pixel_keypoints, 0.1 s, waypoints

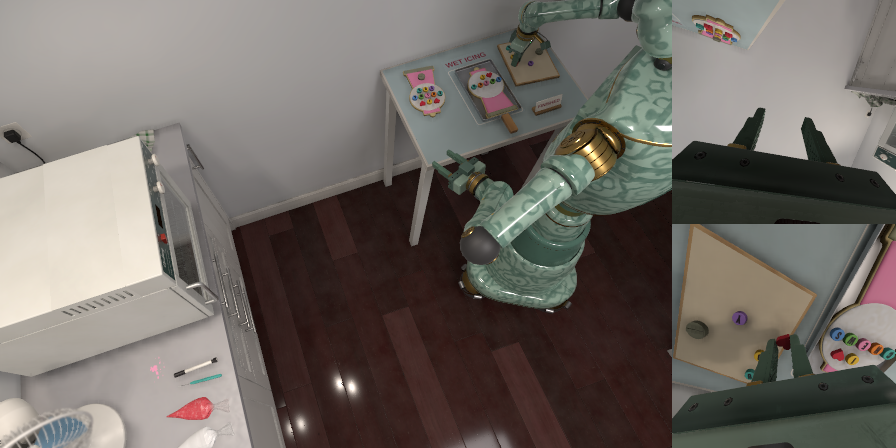R 673 -609 1741, 8 43 90, -62 73 -30, 18. L 334 -200 1453, -61 -58 54, -77 60 -22, 52. Base. Camera 1428, -8 -42 -91

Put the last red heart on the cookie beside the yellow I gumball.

R666227497659261497656268498 L635435501597413500614393500 B500500500
